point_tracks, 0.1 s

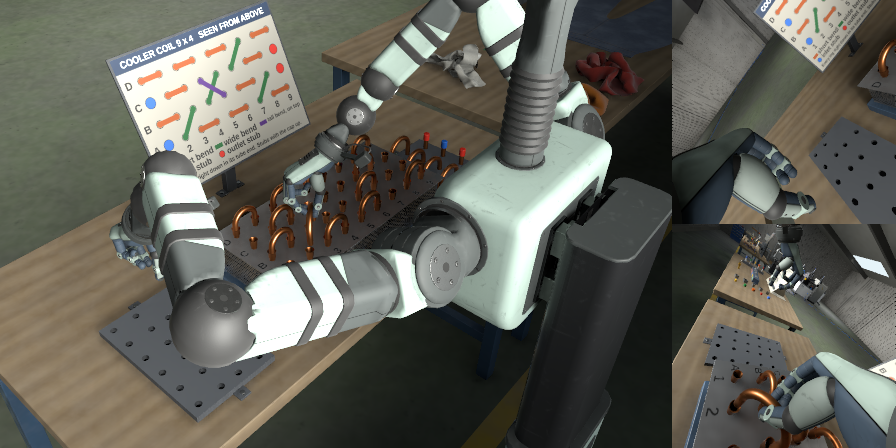R -62 -23 1254, -2 91 42, -99 5 -16, 6, tips 14 17 105, 16 36 99, 4 35 95, -8 28 56. L -301 63 1077, 0 79 62, 74 41 -53, 18, tips 13 -4 104, 16 -35 98, 4 -35 94, -8 -27 57. Base. Camera 1838, 0 -78 -63
0: (301.5, 148.5, 1.203)
1: (308.3, 210.4, 1.256)
2: (294.5, 211.1, 1.251)
3: (0.014, 0.017, 0.105)
4: (0.016, 0.036, 0.099)
5: (0.004, 0.035, 0.095)
6: (-0.008, 0.028, 0.056)
10: (129.8, 201.6, 1.003)
11: (151.5, 268.2, 1.067)
12: (137.1, 257.6, 1.087)
13: (0.013, -0.004, 0.104)
14: (0.016, -0.035, 0.098)
15: (0.004, -0.035, 0.094)
16: (-0.008, -0.027, 0.057)
base: (0.000, 0.000, 0.000)

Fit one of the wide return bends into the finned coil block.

0: (301.3, 147.8, 1.206)
1: (305.7, 210.3, 1.256)
2: (295.1, 211.0, 1.251)
3: (0.014, 0.029, 0.103)
4: (0.017, 0.032, 0.096)
5: (0.004, 0.032, 0.093)
6: (-0.008, 0.027, 0.057)
10: (129.8, 201.9, 1.002)
11: (151.4, 268.5, 1.067)
12: (137.1, 257.9, 1.086)
13: (0.012, -0.005, 0.104)
